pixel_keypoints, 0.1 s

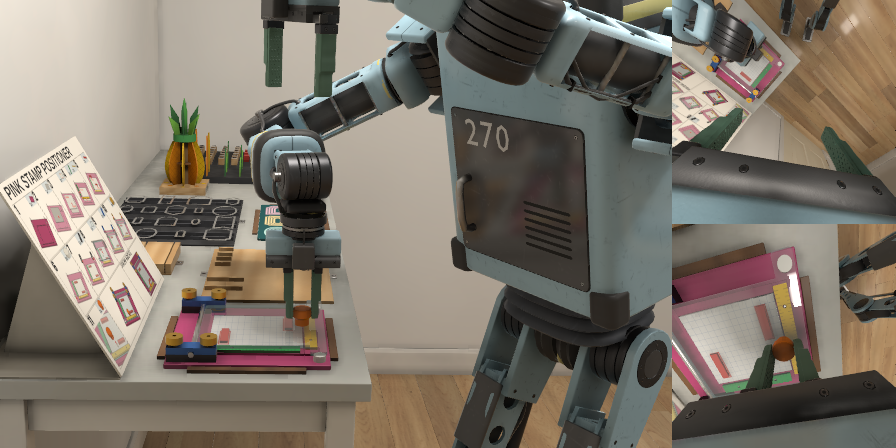R -52 131 1310, -3 97 25, 100 1 6, 27. L -48 -176 1062, -4 97 25, 54 23 -81, 110. Base. Camera 1325, 4 -97 -25

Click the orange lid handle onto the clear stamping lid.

R468515501459627502473628500 L463143500488296500435281500 B500500500
